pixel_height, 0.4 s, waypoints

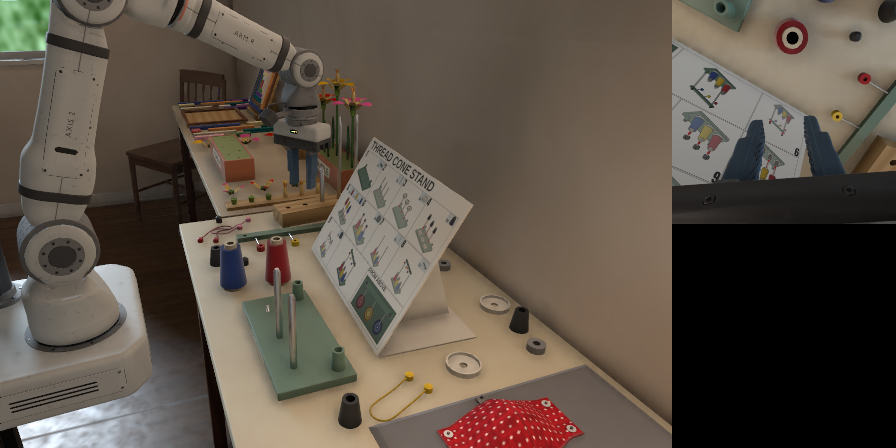R -66 364 1019, 0 100 0, -81 0 59, 34. Base. Camera 576, 0 41 91, 100 -1 0

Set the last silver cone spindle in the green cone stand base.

R312160206501470500501 B500500500
